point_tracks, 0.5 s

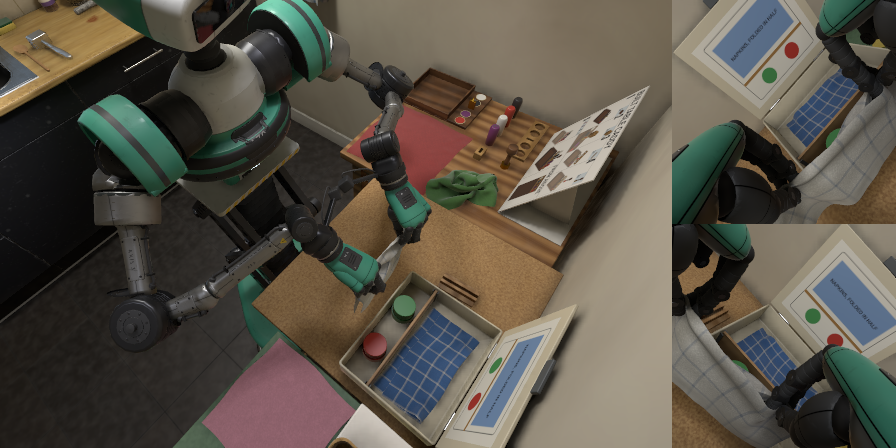R 59 126 788, 10 57 82, 91 29 -31, 0, tips 12 49 121, 25 52 126, 6 63 123, -10 43 56, -22 42 51. L 154 29 842, 10 56 82, -55 -66 52, 0, tips 17 -40 125, 25 -54 126, 8 -52 126, -10 -43 56, -22 -42 51. Base. Camera 926, -7 -54 -84
0: (359.4, 254.0, 0.690)
1: (357.9, 280.0, 0.791)
2: (366.5, 283.2, 0.785)
3: (0.012, 0.049, 0.121)
4: (0.025, 0.052, 0.126)
5: (0.006, 0.063, 0.123)
6: (-0.010, 0.043, 0.056)
7: (-0.022, 0.042, 0.051)
10: (404.8, 204.0, 0.744)
11: (399.2, 232.6, 0.848)
12: (404.8, 238.4, 0.837)
13: (0.017, -0.040, 0.125)
14: (0.025, -0.054, 0.126)
15: (0.008, -0.052, 0.126)
16: (-0.010, -0.043, 0.056)
17: (-0.022, -0.042, 0.051)
base: (0.000, 0.000, 0.000)

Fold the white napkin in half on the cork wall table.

0: (359.3, 254.8, 0.689)
1: (357.8, 280.8, 0.791)
2: (366.4, 283.9, 0.784)
3: (0.017, 0.060, 0.117)
4: (0.021, 0.041, 0.121)
5: (0.006, 0.060, 0.122)
7: (-0.021, 0.041, 0.051)
10: (404.7, 204.5, 0.744)
11: (399.1, 233.0, 0.847)
12: (404.7, 238.9, 0.837)
13: (0.018, -0.063, 0.115)
14: (0.021, -0.043, 0.122)
15: (0.005, -0.041, 0.120)
16: (-0.010, -0.042, 0.056)
17: (-0.021, -0.041, 0.051)
